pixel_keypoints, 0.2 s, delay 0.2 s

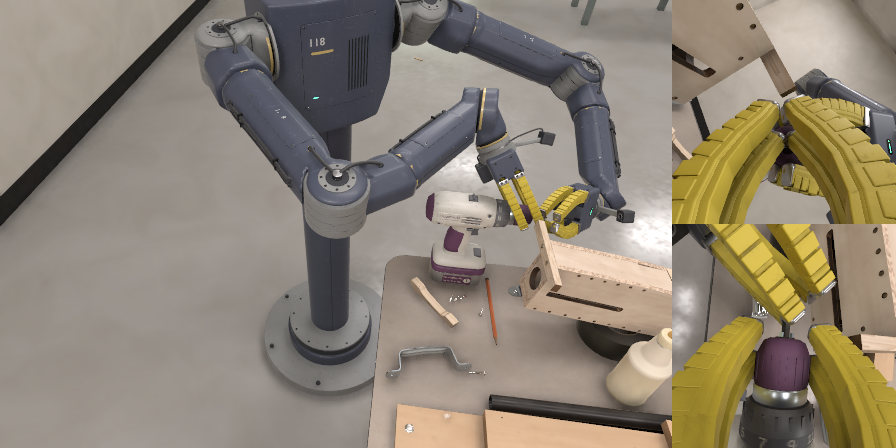R 382 -10 949, 48 85 23, -14 33 -93, 35. L 415 -7 930, -77 22 -60, 4 -92 -39, 2. Camera 852, -1 -71 -70

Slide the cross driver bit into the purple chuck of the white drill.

R665412499686484495691496506 L736476500709488502707500499
